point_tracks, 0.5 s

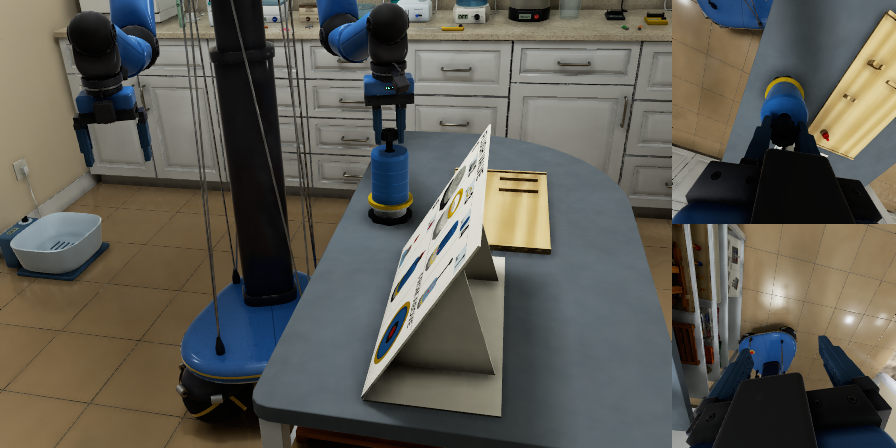R -403 -126 1249, 5 88 47, -99 11 -10, 94. L 107 -177 1359, 5 88 47, 100 -5 -1, 34. Base. Camera 669, -5 -88 -47
0: (103.9, 91.8, 1.193)
1: (148.9, 151.7, 1.255)
2: (86.0, 157.9, 1.243)
10: (387.5, 76.8, 1.303)
11: (401.8, 134.6, 1.359)
12: (374.8, 136.0, 1.360)
base: (0.000, 0.000, 0.000)

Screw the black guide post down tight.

0: (104.0, 91.8, 1.193)
1: (149.0, 151.7, 1.255)
2: (86.1, 157.9, 1.243)
10: (387.1, 80.1, 1.306)
11: (397.3, 139.7, 1.353)
12: (378.8, 136.9, 1.372)
